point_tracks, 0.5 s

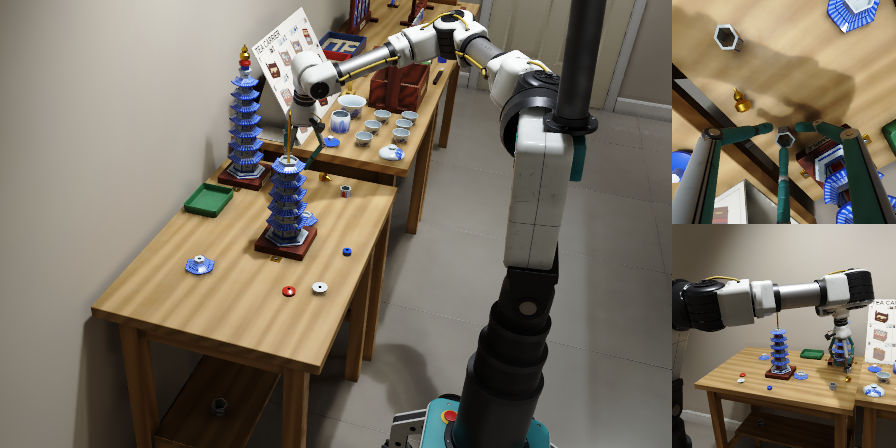R -111 -160 1906, -15 77 63, -98 -5 -17, 39, tips 0 -26 199, 22 13 200, -23 13 199. Base. Camera 979, 6 -83 -55
0: (299.6, 127.5, 1.831)
1: (305.1, 165.4, 1.911)
2: (283.9, 163.9, 1.901)
3: (0.000, -0.026, 0.199)
4: (0.022, 0.013, 0.200)
5: (-0.023, 0.013, 0.199)
base: (0.000, 0.000, 0.000)

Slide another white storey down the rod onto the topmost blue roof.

0: (290.4, 115.9, 1.838)
1: (298.5, 158.6, 1.896)
2: (280.1, 152.8, 1.916)
3: (0.000, -0.025, 0.199)
5: (-0.022, 0.012, 0.199)
